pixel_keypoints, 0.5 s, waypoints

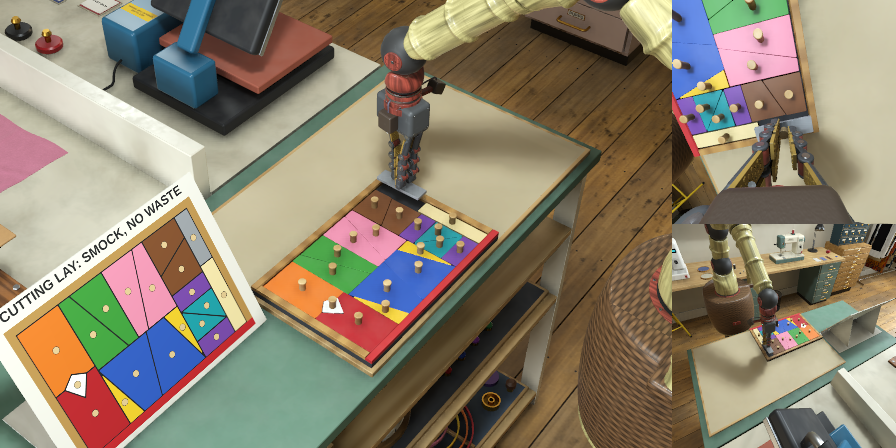R 124 -96 1925, 2 72 69, -65 -51 56, 12. Base. Camera 1354, -1 -72 -69

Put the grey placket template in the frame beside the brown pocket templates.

R565358507567436508560429504 B500501500
